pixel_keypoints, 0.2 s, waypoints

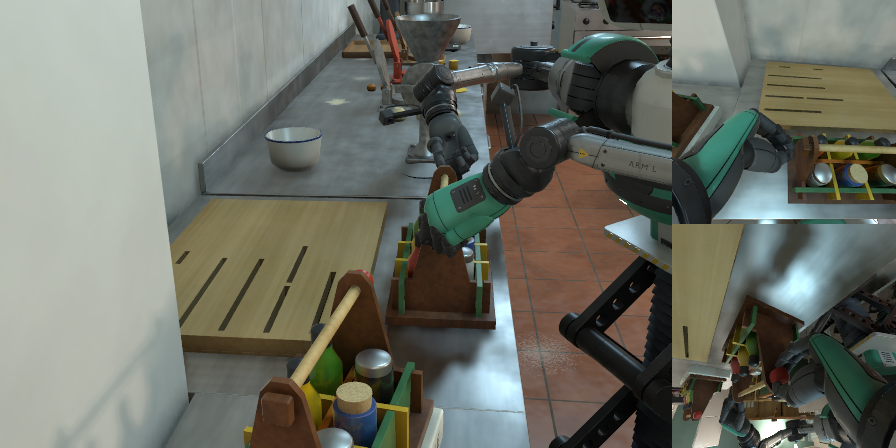R 185 -87 1284, -14 42 -90, 41 85 33, 19, tips 15 29 124, 24 63 125, 6 63 125, -10 43 56, -22 42 51. L 150 16 1027, 5 50 87, 97 -22 7, 0, tips 15 -43 124, 24 -51 125, 6 -50 125, -10 -41 61, -21 -40 55. Base. Camera 549, -3 -93 -36

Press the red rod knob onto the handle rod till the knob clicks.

R607389498605415500609433496t502519494i498490497m500490496r500500500l500500500 L616442506t500496499i499502499m501502499r500500500l500500500 B500500500
